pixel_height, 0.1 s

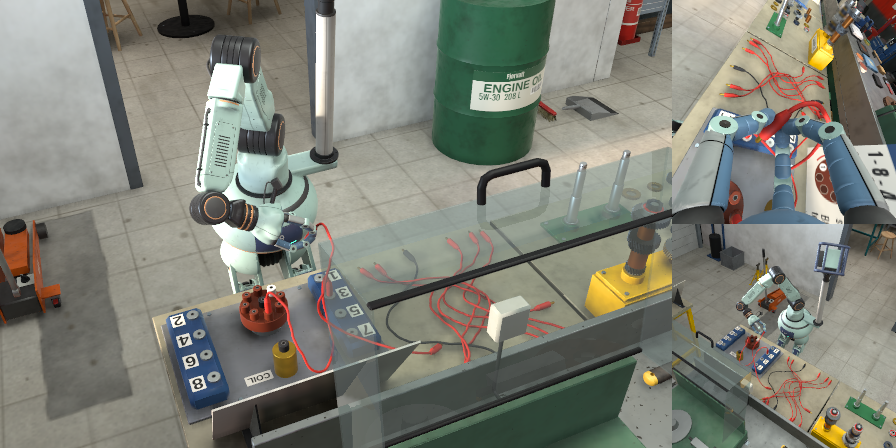R -84 988 1269, 85 48 24, 27 0 -96, 8, tips 0 -20 147, 1 5 141, -10 3 143. Base. Camera 1280, -2 60 80, 100 3 0

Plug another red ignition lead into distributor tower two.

R293247249501497497502t499532479i498479491m508485493 B500500500
